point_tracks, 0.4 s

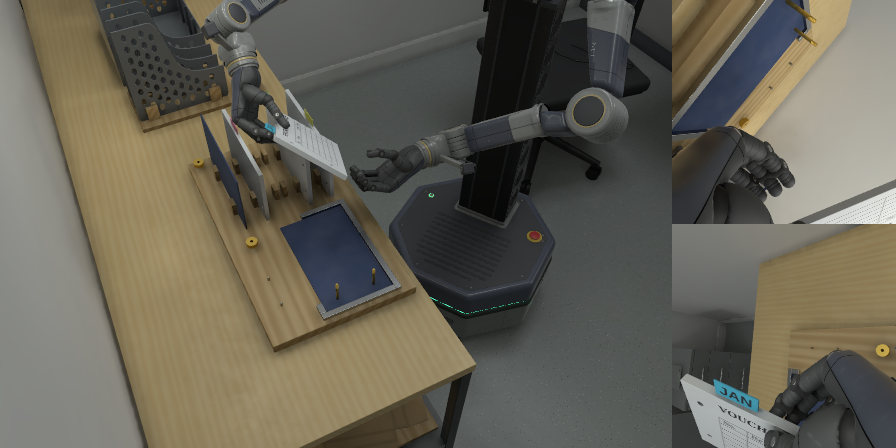R -102 -173 1171, 80 54 -25, -51 84 17, 4, tips 16 37 124, 22 56 125, 5 55 125, -12 54 122, -28 53 109. L 61 -119 1295, -75 -22 -62, 46 -85 -26, 30, tips 15 -24 124, 21 -69 125, 4 -70 126, -12 -71 122, -28 -73 109. Base. Camera 1843, -3 -66 -75
0: (228.7, 95.2, 1.200)
1: (282.3, 122.0, 1.169)
2: (275.9, 133.3, 1.173)
3: (0.016, 0.037, 0.124)
4: (0.022, 0.056, 0.125)
5: (0.005, 0.055, 0.125)
6: (-0.012, 0.054, 0.122)
7: (-0.028, 0.053, 0.109)
10: (406.4, 179.4, 1.370)
11: (371.6, 152.9, 1.289)
12: (359.6, 174.6, 1.302)
13: (0.015, -0.024, 0.124)
14: (0.021, -0.069, 0.125)
15: (0.004, -0.070, 0.126)
16: (-0.012, -0.071, 0.122)
17: (-0.028, -0.073, 0.109)
base: (0.000, 0.000, 0.000)

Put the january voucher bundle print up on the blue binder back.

0: (230.6, 107.5, 1.204)
1: (283.7, 129.3, 1.162)
2: (279.2, 139.4, 1.166)
3: (0.017, 0.059, 0.115)
4: (0.021, 0.045, 0.121)
5: (0.005, 0.050, 0.123)
6: (-0.012, 0.051, 0.121)
7: (-0.027, 0.053, 0.109)
10: (406.4, 179.4, 1.370)
11: (371.6, 152.9, 1.289)
12: (359.7, 174.6, 1.302)
15: (0.004, -0.069, 0.125)
17: (-0.027, -0.074, 0.109)
